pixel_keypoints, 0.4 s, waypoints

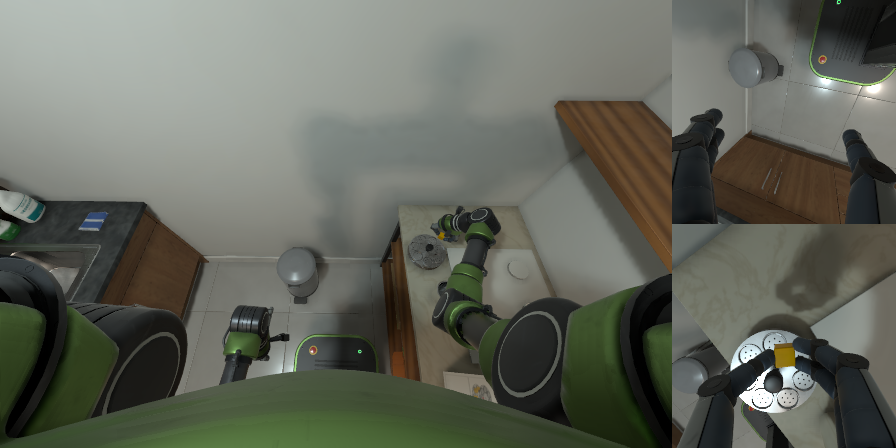R 438 44 989, 13 34 93, 87 41 -27, 17, tips 0 -17 145, 12 18 147, -12 17 147. L -228 362 794, -8 23 97, 4 97 -23, 126, tips 0 75 145, 12 -74 147, -12 -74 147. Base. Camera 1821, 0 -50 -87

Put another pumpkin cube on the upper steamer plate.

R608502525596515520601517525t500510496i500491497m500491497 L422674500i500500500m500500500 B500500500
